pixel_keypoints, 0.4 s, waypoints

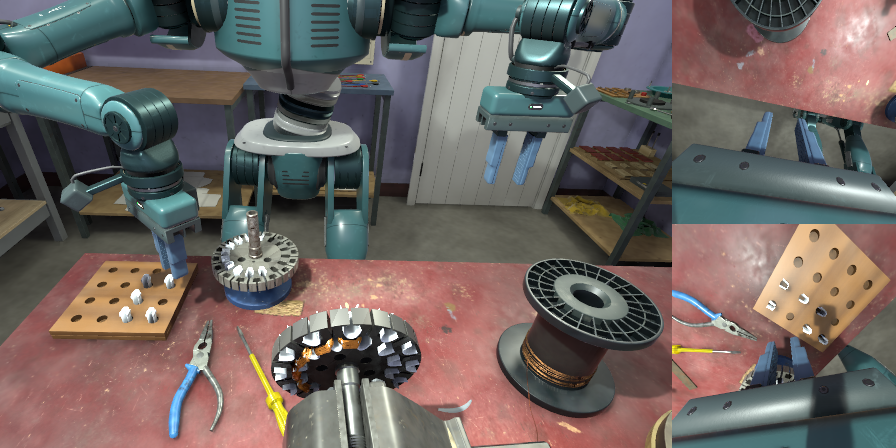R -232 57 541, -5 85 53, -74 -39 55, 20. L 251 -73 560, -3 84 54, -100 -3 -2, 33. Base. Camera 432, 4 -84 -53

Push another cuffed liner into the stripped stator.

R292495456309620450318589474 L693300500650423499685426499 B499501500
